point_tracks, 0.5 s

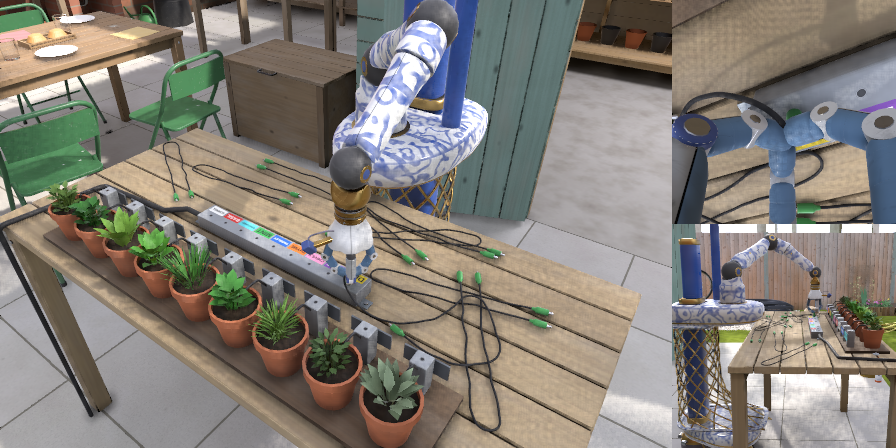R 28 109 1009, 1 82 57, -2 -57 82, 0, tips 0 -2 130, 9 3 129, -8 3 130. Base. Camera 736, -1 -81 -58
0: (349.1, 228.8, 0.941)
1: (349.1, 280.5, 1.001)
2: (348.6, 274.0, 1.018)
3: (0.000, -0.002, 0.130)
4: (0.009, 0.003, 0.129)
5: (-0.008, 0.003, 0.130)
base: (0.000, 0.000, 0.000)

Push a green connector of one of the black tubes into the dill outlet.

0: (349.5, 229.0, 0.942)
1: (350.0, 285.4, 0.991)
2: (349.0, 269.2, 1.031)
3: (0.000, -0.024, 0.133)
4: (0.021, 0.012, 0.133)
5: (-0.020, 0.012, 0.133)
